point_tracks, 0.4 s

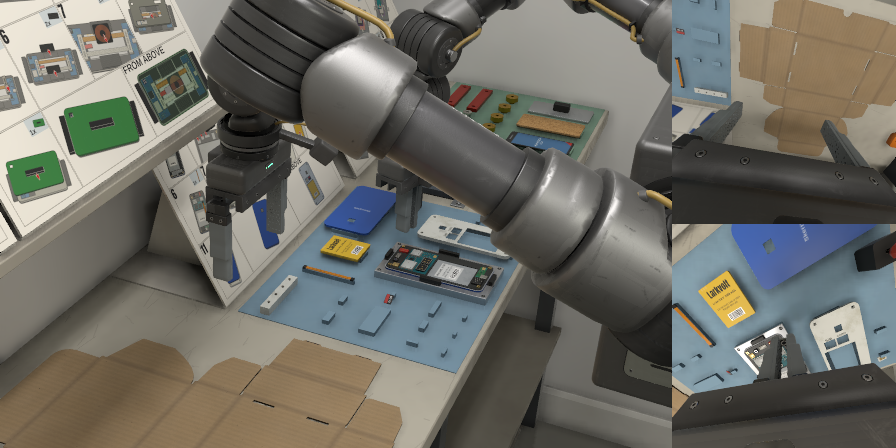R 108 -4 1598, -4 87 49, 63 -36 69, 9. L -98 24 1201, -3 87 49, -43 42 -79, 110. Base. Camera 823, 4 -87 -49
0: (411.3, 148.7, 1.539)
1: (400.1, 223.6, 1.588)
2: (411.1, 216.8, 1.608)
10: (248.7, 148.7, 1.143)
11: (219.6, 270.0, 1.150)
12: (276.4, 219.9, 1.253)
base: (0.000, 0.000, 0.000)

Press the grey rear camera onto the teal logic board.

0: (416.8, 172.4, 1.505)
1: (408.7, 247.8, 1.555)
2: (413.5, 241.8, 1.572)
10: (248.3, 148.6, 1.143)
11: (219.2, 270.0, 1.150)
12: (276.0, 219.8, 1.253)
